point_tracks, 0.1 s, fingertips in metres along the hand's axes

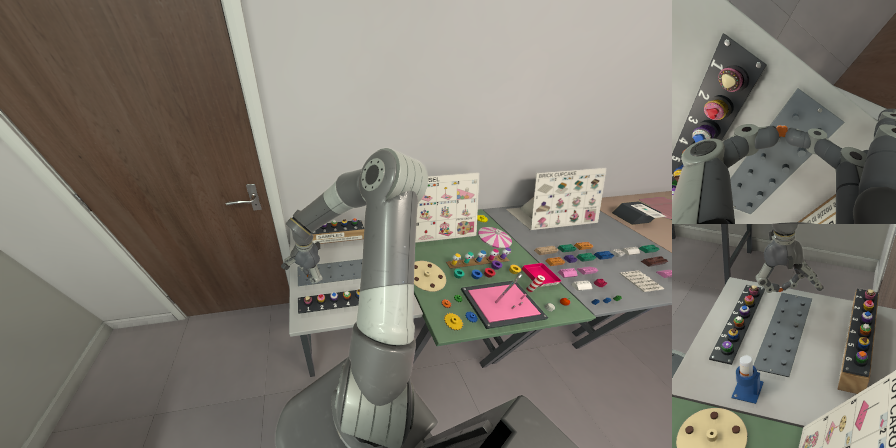R -113 211 926, 0 75 66, -65 -50 57, 7, tips 0 -18 158, 30 120 162, 0 12 160, -30 117 163. Camera 826, 0 -76 -66
0: (305.0, 255.0, 0.847)
1: (309.5, 276.2, 0.918)
2: (305.7, 272.0, 0.934)
3 thumb: (0.000, -0.018, 0.158)
4 index: (0.030, 0.120, 0.162)
5 middle: (0.000, 0.012, 0.160)
6 ring: (-0.030, 0.117, 0.163)

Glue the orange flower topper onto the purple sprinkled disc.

0: (317.8, 256.7, 0.839)
1: (321.2, 277.8, 0.911)
2: (317.4, 274.2, 0.924)
3 thumb: (0.000, -0.017, 0.158)
5 middle: (0.000, 0.010, 0.160)
6 ring: (-0.030, 0.115, 0.164)
